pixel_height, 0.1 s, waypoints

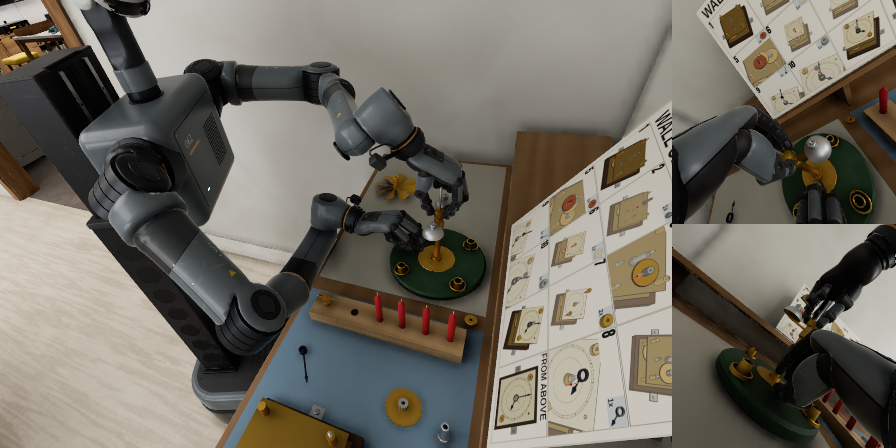R 97 587 566, 63 70 -33, 62 -71 -33, 12, tips 17 33 123, 25 61 124, 6 61 124, -13 40 67. L 138 466 538, 0 100 -1, -97 0 25, 14, tips 17 -31 124, 25 -61 124, 6 -63 124, -13 -40 59. Base. Camera 629, -9 66 75, 99 14 0

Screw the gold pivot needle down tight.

R414246036501499502513t499487503i500500500m500500500r500500500 L438208162500571500486t501489497i500506499m500504499r500499498 B500500500
